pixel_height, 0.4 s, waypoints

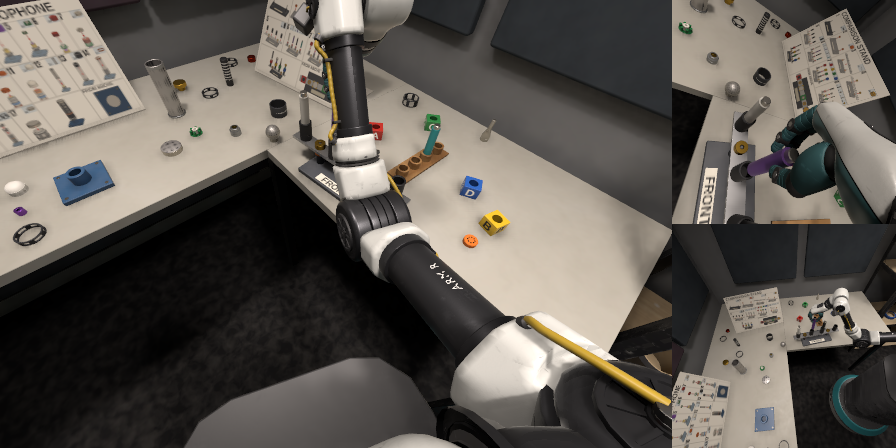R 13 315 551, 0 100 0, -36 0 93, 14, tips 14 31 124, 24 58 126, 6 61 125, -10 43 56, -22 42 50. Base. Head -18 48. Camera 542, 3 81 58, 100 -3 0

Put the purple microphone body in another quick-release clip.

R336100216500500500488t503517494i498491497m500493496r500499500l501500500 B500500500 E503500
